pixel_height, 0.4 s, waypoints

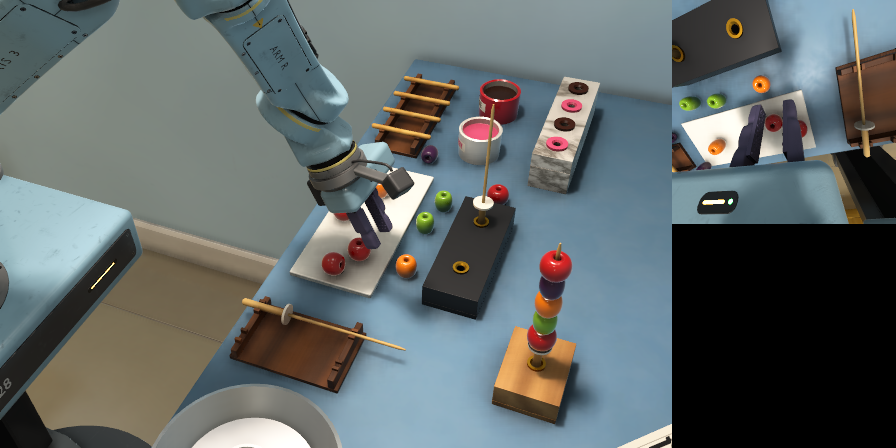R 10 652 681, 37 90 -21, -49 0 -87, 22. Camera 740, -4 68 73, 100 5 0

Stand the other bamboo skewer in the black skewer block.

R324268085523493547500
